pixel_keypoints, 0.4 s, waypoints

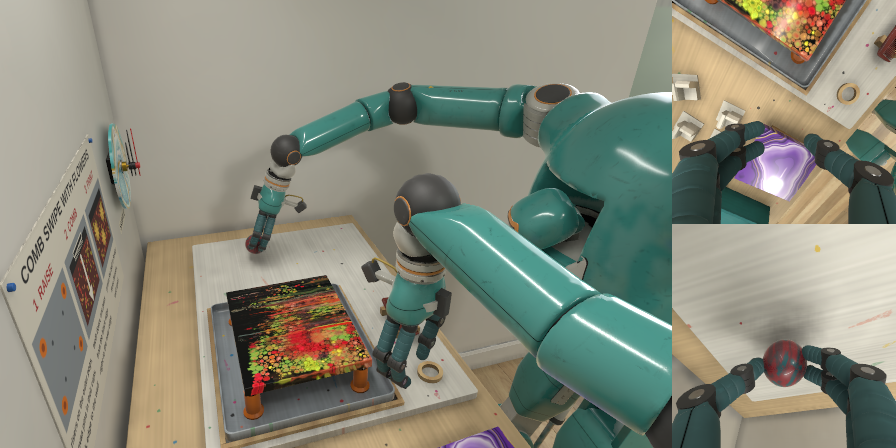R -189 37 1109, -35 84 41, 10 47 -88, 36, tips 0 -27 145, 12 26 146, -12 27 146. L 101 187 622, 0 88 47, 69 -34 64, 40, tips 0 29 145, 12 -28 147, -12 -28 147. Base. Camera 613, 1 -89 -46

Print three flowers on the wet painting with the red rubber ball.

R435417458421481455420492465t500517495i500487496m500486496 L581596500584687498561720502t500500500i500500500m500500500 B500500500
